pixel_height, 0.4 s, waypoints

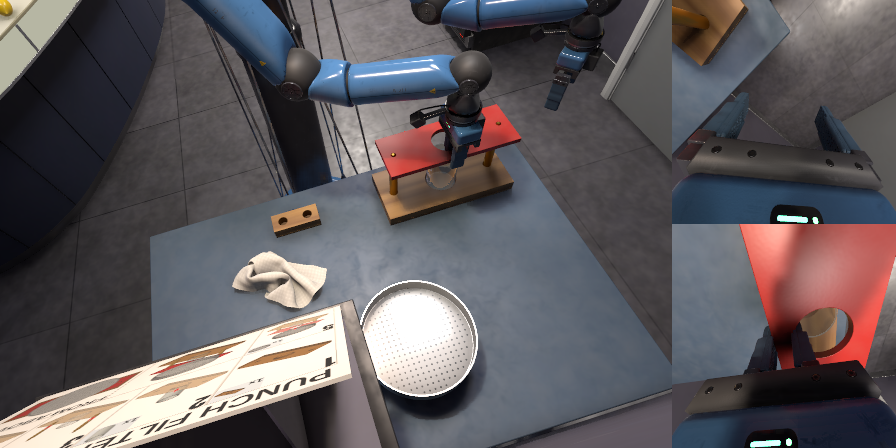R 167 724 604, -1 100 0, -26 -1 97, 24. L 434 714 768, 0 100 0, 59 0 81, 94. Base. Camera 886, -11 84 53, 99 13 0

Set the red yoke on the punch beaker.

R453158154500500500488 L560089172 B500500500
